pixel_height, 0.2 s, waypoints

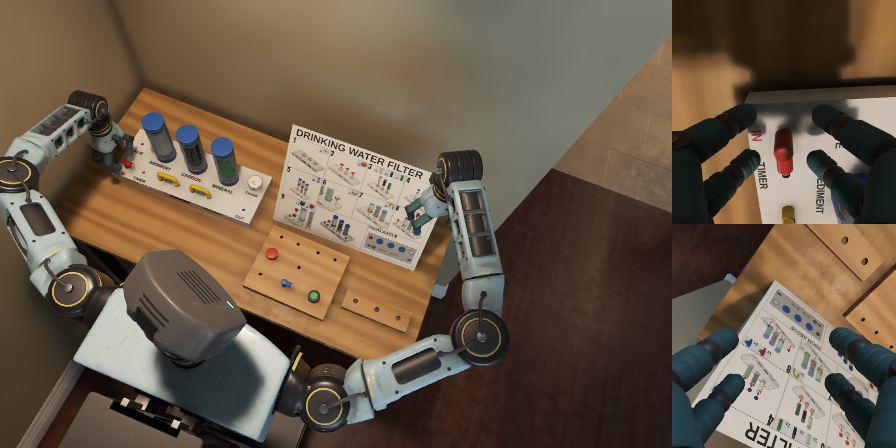R 289 1013 483, 0 100 0, -95 0 -32, 60, tips 19 -38 131, 19 38 131, -19 38 131, -19 -38 131. L -510 1247 754, 1 100 0, 40 0 91, 36, tips 18 26 131, 19 -26 132, -19 -25 131, -19 25 130. Base. Camera 1322, 7 91 42, 100 -8 0

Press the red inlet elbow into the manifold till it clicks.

R430218310500500500499t500500500i500500500m500500500r500499500 L116154083500500502501t500500500i500500500m500499501r500501501 B500500500
